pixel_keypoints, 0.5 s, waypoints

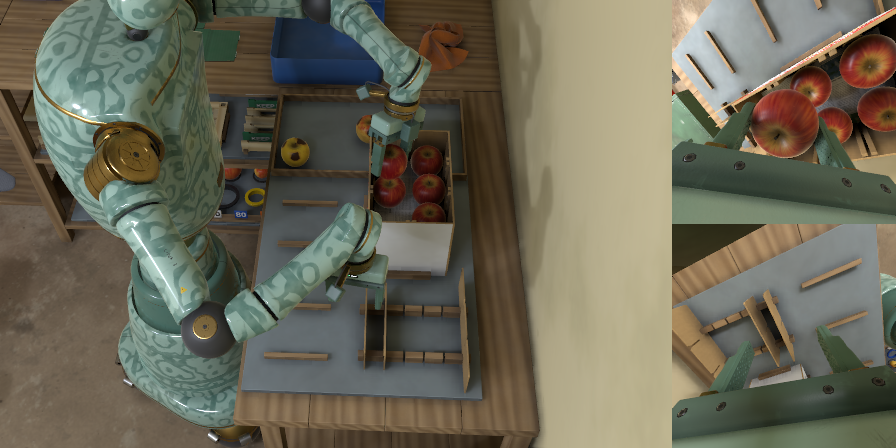R 36 138 1476, 1 62 79, -98 -16 14, 78. L 110 -125 1617, -12 79 60, 72 -35 60, 69. Base. Camera 1454, -2 -62 -79

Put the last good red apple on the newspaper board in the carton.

R519553500 L566364486570429486543450487
